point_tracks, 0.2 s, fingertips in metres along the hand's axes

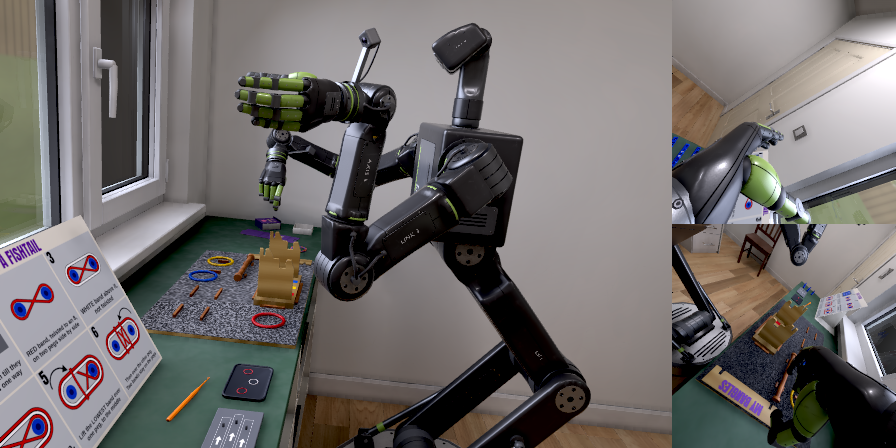R -177 -48 1560, -9 97 24, 2 24 -97, 35, tips 15 12 111, 15 81 112, 6 44 74, -10 40 66, -22 39 59. L -122 -203 741, -98 -14 -12, -7 -37 93, 96, tips 15 12 123, 21 -106 124, 4 -106 125, -13 -107 122, -28 -104 102. Base. Camera 515, 10 -97 -24
0: (278.5, 167.5, 1.531)
1: (276.7, 205.2, 1.586)
2: (275.0, 209.2, 1.533)
3 thumb: (0.015, 0.012, 0.111)
4 index: (0.015, 0.081, 0.112)
5 middle: (0.006, 0.044, 0.074)
6 ring: (-0.010, 0.040, 0.066)
7 little: (-0.022, 0.039, 0.059)
10: (332.5, 95.1, 0.756)
11: (253.0, 76.7, 0.795)
12: (245.9, 85.9, 0.687)
13 thumb: (0.015, 0.012, 0.123)
14 index: (0.021, -0.106, 0.124)
15 middle: (0.004, -0.106, 0.125)
16 ring: (-0.013, -0.107, 0.122)
17 little: (-0.028, -0.104, 0.102)
base: (0.000, 0.000, 0.000)

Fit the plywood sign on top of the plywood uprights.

0: (278.3, 167.4, 1.529)
1: (276.5, 205.2, 1.585)
2: (274.9, 209.2, 1.531)
4 index: (0.015, 0.082, 0.112)
6 ring: (-0.010, 0.040, 0.065)
7 little: (-0.021, 0.039, 0.059)
10: (332.4, 95.5, 0.755)
11: (252.8, 77.1, 0.794)
12: (245.6, 86.4, 0.686)
base: (-0.002, -0.027, -0.046)
